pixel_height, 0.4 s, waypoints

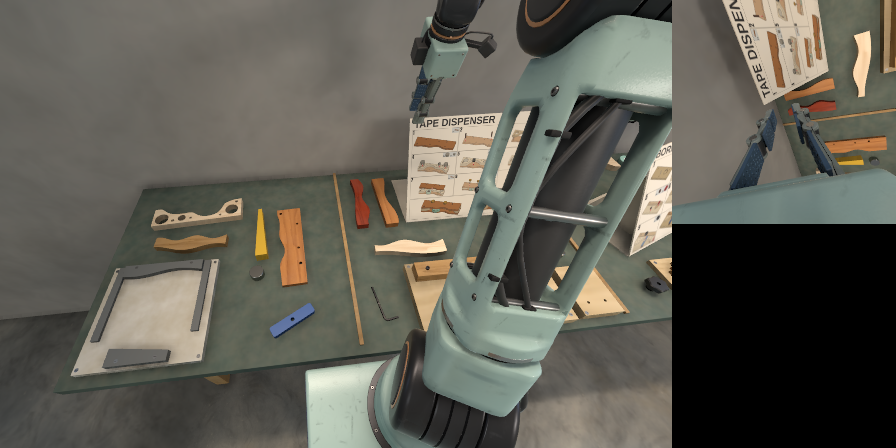R 197 354 635, -2 96 27, 7 27 -96, 30. Base. Camera 680, 0 78 62, 100 0 0

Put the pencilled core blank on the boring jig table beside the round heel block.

R417108326 B500461500
